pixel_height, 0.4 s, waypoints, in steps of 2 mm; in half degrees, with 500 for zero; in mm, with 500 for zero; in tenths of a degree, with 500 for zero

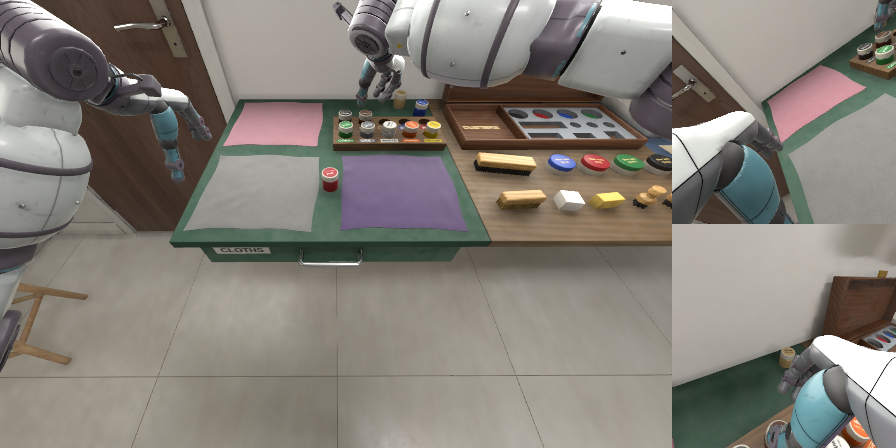R 98 327 708, -23 93 27, 78 1 63, 45, tips 22 25 153, 30 90 155, 6 91 154. L -312 325 450, 0 100 0, -2 0 -100, 119, tips 21 13 152, 30 -130 154, 6 -130 154. Base. Camera 1221, 0 79 62, 100 0 0

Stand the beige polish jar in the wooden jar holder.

R401077448493533496503t500498500i500502500m500502500 L190151448500500500500 B500500500
